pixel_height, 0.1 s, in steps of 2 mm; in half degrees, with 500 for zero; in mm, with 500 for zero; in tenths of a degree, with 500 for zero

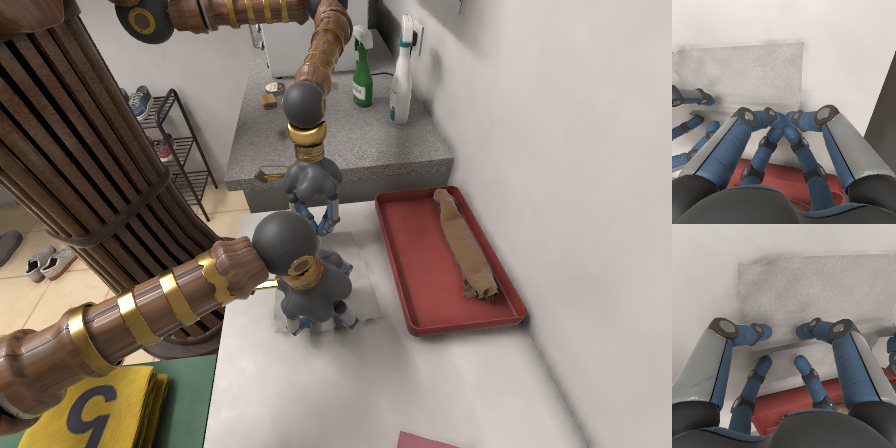R -50 572 309, 10 97 22, 66 -23 71, 54, tips 0 -37 179, 37 0 179, 0 37 178, -41 0 180. L -70 548 490, 1 97 -23, -74 16 65, 5, tips 0 14 176, 10 2 174, 1 -11 175, -12 -1 175. Base. Camera 1419, -4 74 68, 100 5 0

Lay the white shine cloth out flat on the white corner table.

R326303421501500500519t500485503i502500500m500503500r502500499 L318228435500500500495t500497498i496499498m500506497r507500496 B500500500
